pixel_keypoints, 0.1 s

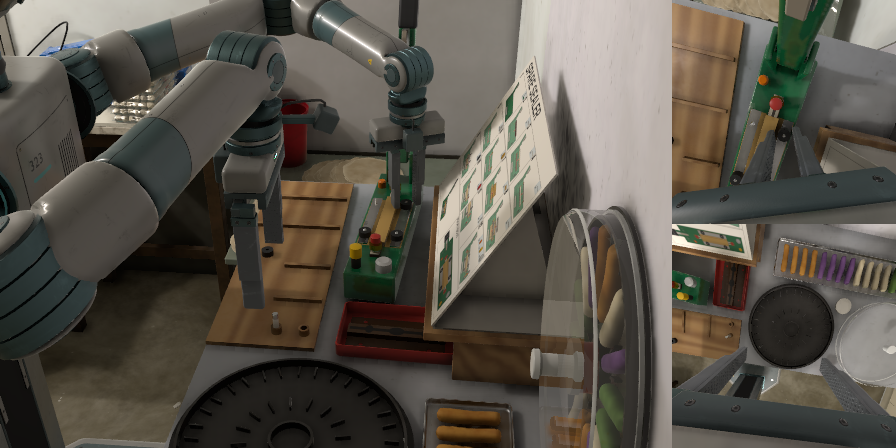R -89 50 1012, 3 85 53, -10 53 -84, 128. L 133 -48 1545, 3 85 53, 97 -15 18, 30. Base. Camera 870, -3 -85 -53

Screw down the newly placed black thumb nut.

R420433500 L569376500576453507561469493
